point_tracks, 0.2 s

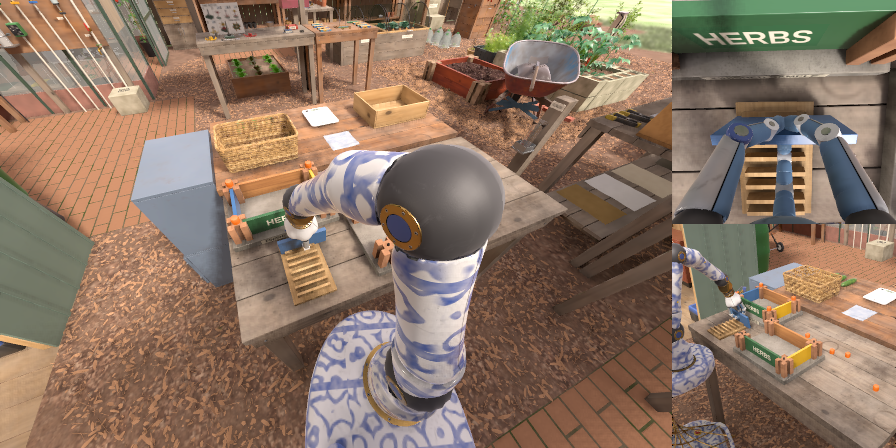R -109 36 709, -13 33 93, 97 21 6, 7, tips 0 -6 146, 6 4 146, -18 11 147. Base. Camera 642, 0 -64 -77
0: (300.2, 221.6, 0.596)
1: (296.5, 233.4, 0.708)
2: (304.9, 235.2, 0.709)
3: (0.000, -0.006, 0.146)
4: (0.006, 0.004, 0.146)
5: (-0.018, 0.011, 0.147)
base: (0.000, 0.000, 0.000)

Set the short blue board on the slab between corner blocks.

0: (300.6, 222.0, 0.596)
1: (297.8, 234.0, 0.707)
2: (304.1, 235.3, 0.709)
3: (0.000, 0.002, 0.142)
4: (-0.004, -0.002, 0.140)
5: (-0.005, 0.002, 0.141)
